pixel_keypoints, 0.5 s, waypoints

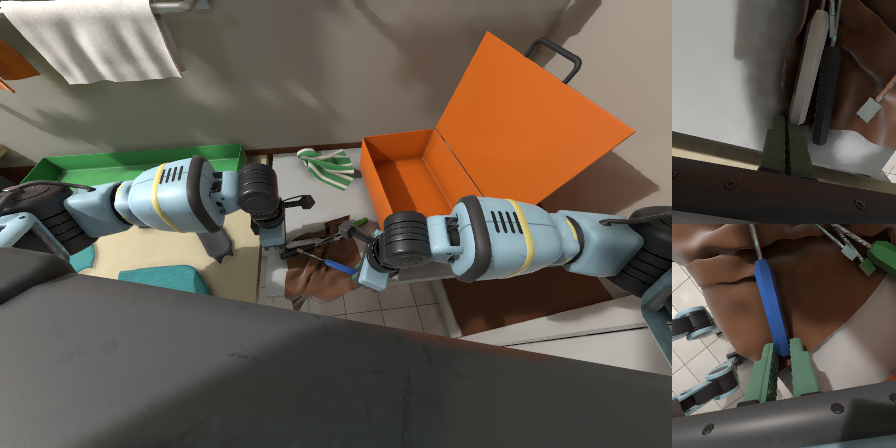R 54 115 529, -27 43 86, 31 -81 50, 14. L -139 49 580, 0 53 85, 15 84 -53, 2. Base. Head 9 57. Camera 1307, 0 -54 -84

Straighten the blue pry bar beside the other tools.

R544548502521577509523565495 L432482498445525502445518495 B500500500 E500500
